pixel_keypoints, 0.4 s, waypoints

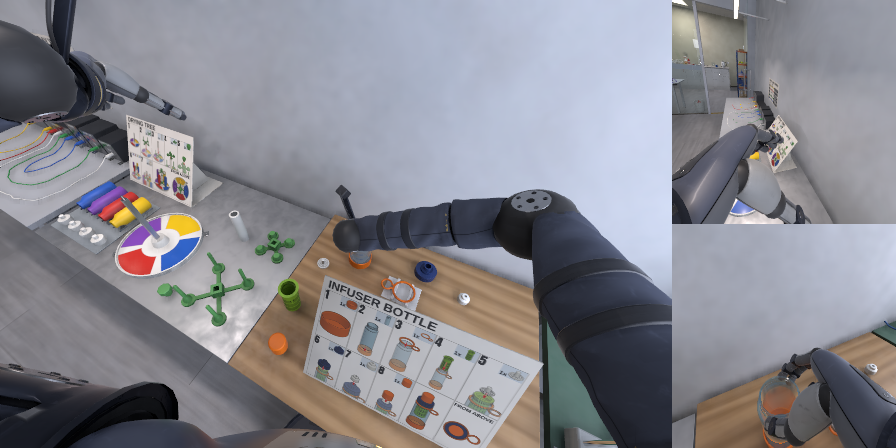R 86 12 751, -19 13 97, 95 -23 22, 50, tips 15 13 124, 24 77 125, 7 78 125, -10 42 56, -22 41 51. L -302 -203 408, 23 -9 97, 86 49 -16, 96, tips 15 12 123, 21 -106 124, 4 -106 125, -13 -107 122, -28 -104 102. Base. Camera 751, 0 -66 -75

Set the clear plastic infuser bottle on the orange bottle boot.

R542496499516509498540500501t500498500i500503500m500503500r500500500l500500500 L217251501341334501289291501 B500500500
